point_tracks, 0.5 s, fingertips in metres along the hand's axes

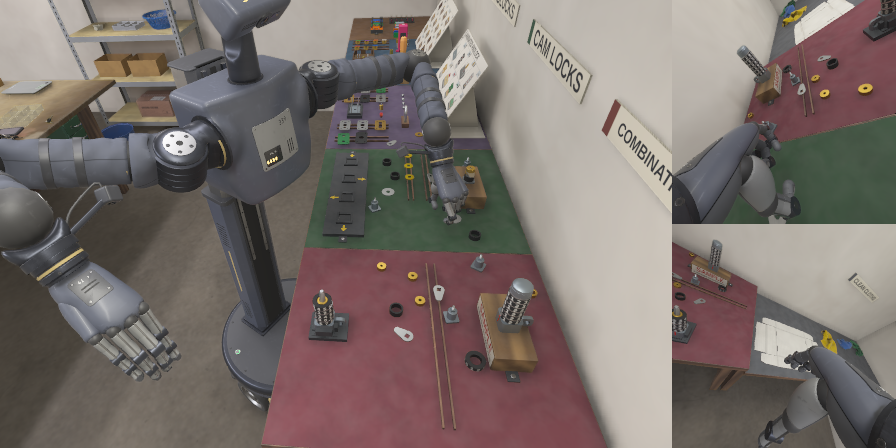R -276 163 563, 5 75 66, 85 32 -43, 96, tips 15 -12 123, 21 106 124, 4 106 125, -13 107 122, -28 104 102. L 279 -20 1053, 3 75 66, -30 -62 73, 29, tips 16 -17 107, 16 -77 108, 6 -44 75, -10 -40 66, -22 -39 59. Camera 753, -5 -75 -66
0: (105.7, 282.5, 0.484)
1: (117.4, 320.1, 0.587)
2: (169.4, 355.7, 0.538)
3 thumb: (0.015, -0.012, 0.123)
4 index: (0.021, 0.106, 0.124)
5 middle: (0.004, 0.106, 0.125)
6 ring: (-0.013, 0.107, 0.122)
7 little: (-0.028, 0.104, 0.102)
10: (446.3, 178.4, 0.974)
11: (435.0, 210.1, 1.071)
12: (443.9, 221.1, 1.035)
13 thumb: (0.016, -0.017, 0.107)
14 index: (0.016, -0.077, 0.108)
15 middle: (0.006, -0.044, 0.075)
16 ring: (-0.010, -0.040, 0.066)
17 little: (-0.022, -0.039, 0.059)

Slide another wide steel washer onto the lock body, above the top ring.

0: (105.6, 282.8, 0.484)
1: (117.3, 320.3, 0.587)
2: (169.3, 356.0, 0.538)
10: (461.6, 174.6, 1.031)
11: (449.1, 205.1, 1.128)
12: (459.3, 215.1, 1.093)
13 thumb: (0.016, -0.016, 0.107)
14 index: (0.016, -0.078, 0.108)
17 little: (-0.021, -0.039, 0.059)
